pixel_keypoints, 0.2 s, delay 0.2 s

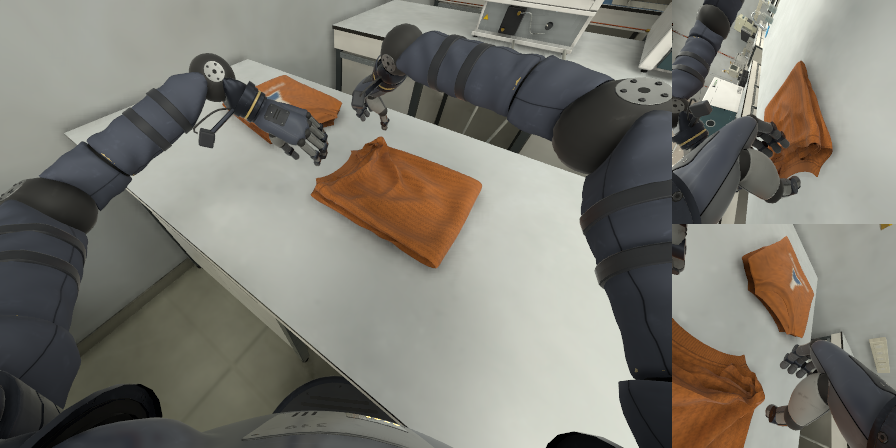R 96 -265 653, 32 40 86, -65 -57 50, 55, tips 15 12 124, 21 82 125, 4 82 125, -13 82 122, -27 84 110. L -67 -151 575, 29 31 91, -89 -25 37, 43, tips 15 -18 125, 21 -76 125, 4 -76 125, -13 -76 122, -28 -79 109. Base. Head 5 52. Camera 457, 0 -62 -79

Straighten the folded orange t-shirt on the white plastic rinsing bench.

R523293536546359528524342532t500500500i500500500m500500500r500500500l500499500 L455365511467412510492419503t500500500i500500500m500500500r500500500l500500500 B500500500 E499500
